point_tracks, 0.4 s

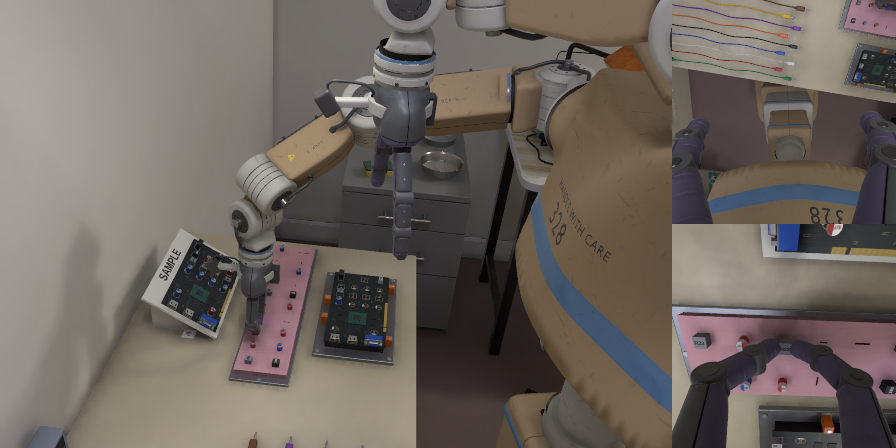R -144 182 1208, -6 84 54, 10 -53 84, 7, tips 0 -11 146, 0 12 146. L 58 -18 737, -5 84 54, -11 -54 84, 126, tips 0 75 146, 0 -74 147. Base. Camera 848, 6 -84 -54
0: (255.3, 270.0, 1.143)
1: (254.3, 328.0, 1.196)
2: (257.4, 318.2, 1.219)
3: (0.000, -0.011, 0.146)
4: (0.000, 0.012, 0.146)
10: (398.7, 105.7, 0.672)
11: (377.0, 175.5, 0.798)
12: (399.7, 244.3, 0.676)
13: (0.000, 0.075, 0.146)
14: (0.000, -0.074, 0.147)
base: (0.000, 0.000, 0.000)

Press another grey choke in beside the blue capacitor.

0: (282.1, 249.5, 1.153)
1: (280.2, 306.7, 1.209)
2: (282.1, 299.8, 1.226)
3: (0.000, -0.002, 0.142)
4: (0.000, -0.001, 0.141)
10: (399.0, 105.5, 0.672)
11: (377.3, 175.5, 0.797)
12: (400.1, 244.2, 0.675)
